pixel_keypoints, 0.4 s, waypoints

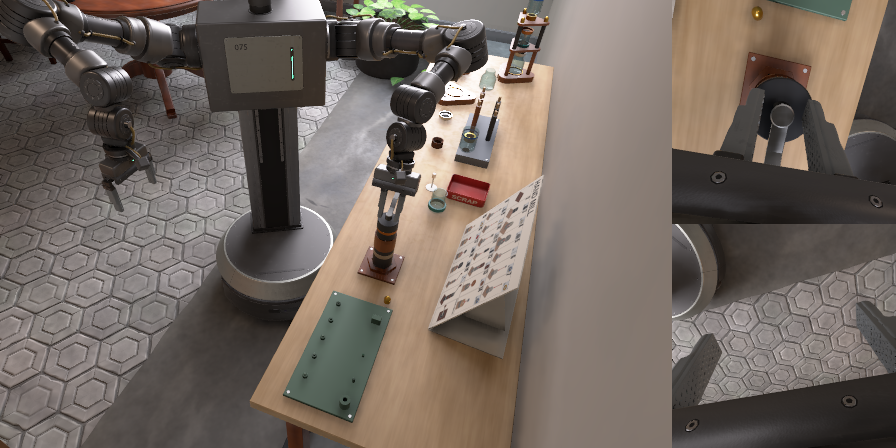R -508 -80 1196, -3 71 70, -42 63 -65, 110. L 136 -24 1217, -15 89 43, -93 -27 23, 32. Base. Camera 1764, 3 -71 -70

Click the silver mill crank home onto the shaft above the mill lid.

R287394500 L562411487543472488562481487 B500500500
